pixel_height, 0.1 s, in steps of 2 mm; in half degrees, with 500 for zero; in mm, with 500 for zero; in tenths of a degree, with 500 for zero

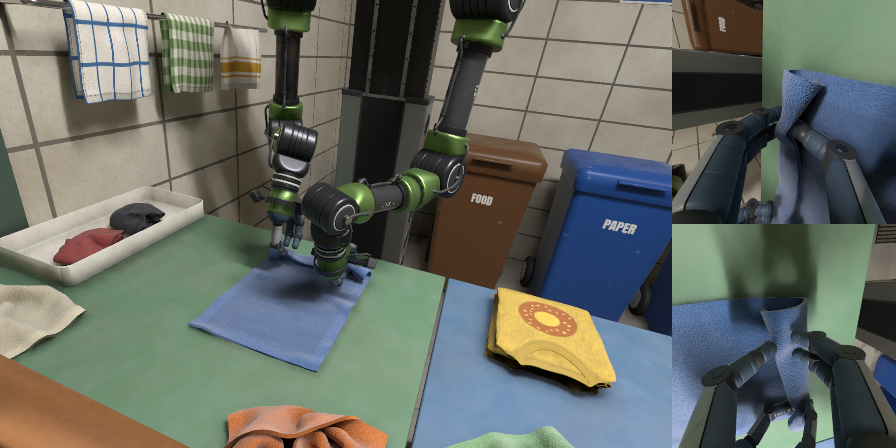R -76 423 759, 7 98 19, 36 -20 91, 15, tips 0 -16 145, 12 16 147, -12 16 147. L 60 444 730, 29 59 75, -21 81 -55, 0, tips 0 9 146, 12 -7 148, -12 -9 149. Base. Camera 1273, 4 43 90, 100 -8 0

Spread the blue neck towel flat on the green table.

R289242426476500509502t500498501i500501501m500501501 L345264415500500500500t500487494i500511495m500513494 B500500500
